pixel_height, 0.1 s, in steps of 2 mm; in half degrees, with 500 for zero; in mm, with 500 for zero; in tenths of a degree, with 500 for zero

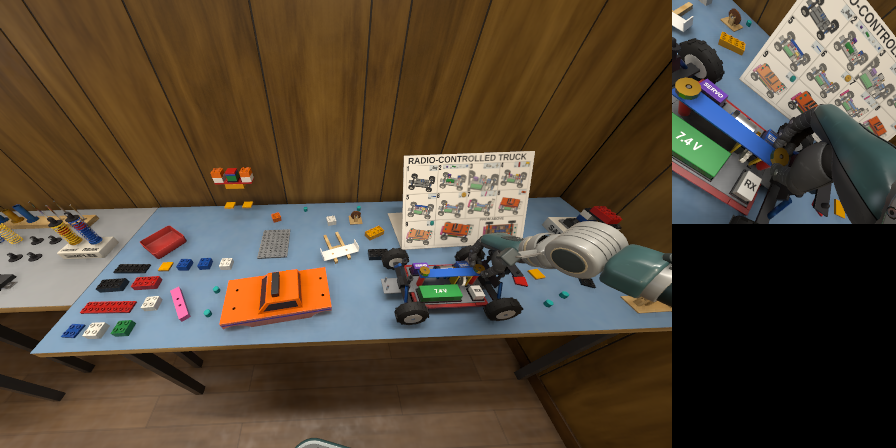R 361 462 343, -1 100 3, -14 -3 99, 16, tips 14 32 124, 23 63 125, 6 63 125, -10 43 56, -22 42 51. Base. Camera 1393, 0 67 74, 100 0 0

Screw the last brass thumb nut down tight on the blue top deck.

R479266465501538500485t503515496i499492498m500494497r500500500l500500500 B500500500
